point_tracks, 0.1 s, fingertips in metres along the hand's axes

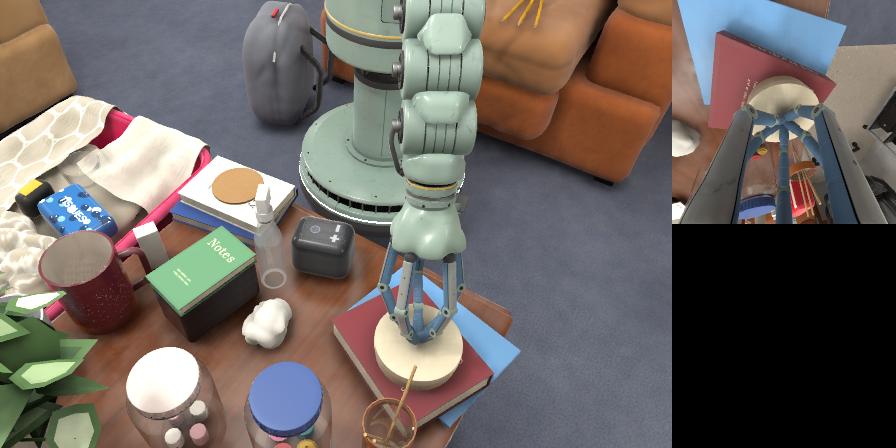R 113 147 732, 0 90 44, -2 44 -90, 0, tips 0 -5 192, 9 -3 192, 3 4 192, -5 7 192, -8 -3 192. Camera 734, 0 -67 -74
0: (424.4, 254.5, 0.678)
1: (417.0, 326.7, 0.741)
2: (418.8, 335.9, 0.723)
3 thumb: (0.000, -0.005, 0.192)
4 index: (0.009, -0.003, 0.192)
5 middle: (0.003, 0.004, 0.192)
6 ring: (-0.005, 0.007, 0.192)
7 little: (-0.008, -0.003, 0.192)

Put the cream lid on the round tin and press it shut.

0: (423.1, 259.5, 0.689)
1: (415.7, 329.5, 0.752)
2: (417.4, 338.8, 0.735)
3 thumb: (0.000, 0.007, 0.185)
4 index: (-0.011, 0.003, 0.183)
5 middle: (-0.008, -0.011, 0.183)
6 ring: (0.005, -0.007, 0.183)
7 little: (0.011, 0.003, 0.184)
